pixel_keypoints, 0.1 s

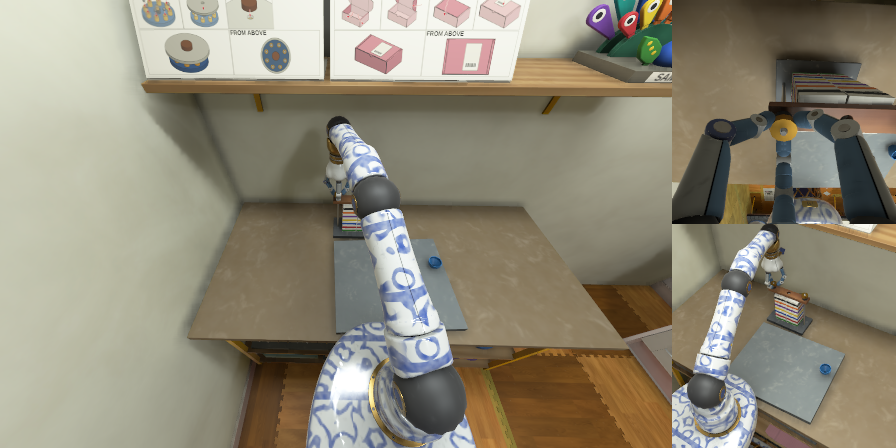R 9 -116 856, 0 66 76, 88 36 -32, 23, tips 0 -19 147, 17 10 146, -17 9 147. Base. Camera 776, 0 -66 -75

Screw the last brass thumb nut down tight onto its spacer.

R501414500499450501503456498t500503499i496498499m504497499 B500500500
